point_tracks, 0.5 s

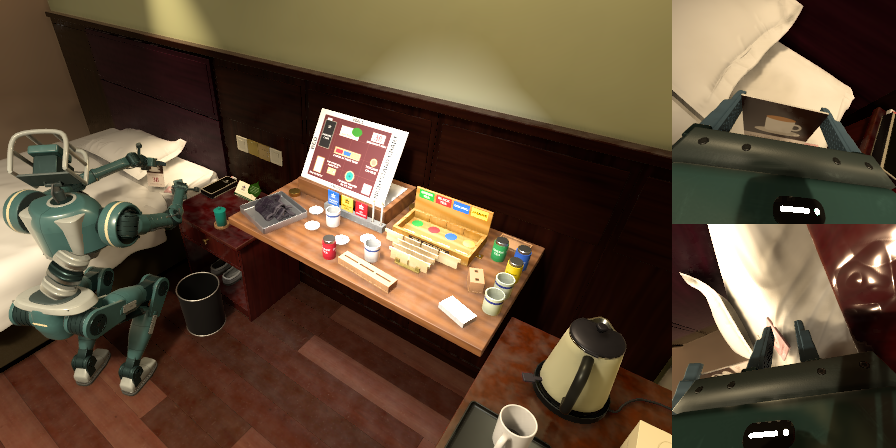R -882 -184 2417, -36 1 93, 24 97 8, 30. L -1017 -339 2404, 12 -4 99, 99 8 -11, 100. Base. Camera 1239, 0 -82 -57
0: (179.4, 188.6, 2.305)
1: (177.7, 186.2, 2.415)
2: (180.1, 194.8, 2.419)
10: (141.8, 160.4, 2.285)
11: (164.0, 163.2, 2.397)
12: (143.9, 161.9, 2.411)
base: (0.000, 0.000, 0.000)

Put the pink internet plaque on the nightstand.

0: (179.4, 188.6, 2.305)
1: (177.7, 186.2, 2.415)
2: (180.0, 194.8, 2.419)
10: (142.4, 163.8, 2.298)
11: (164.1, 166.3, 2.410)
12: (144.7, 165.0, 2.423)
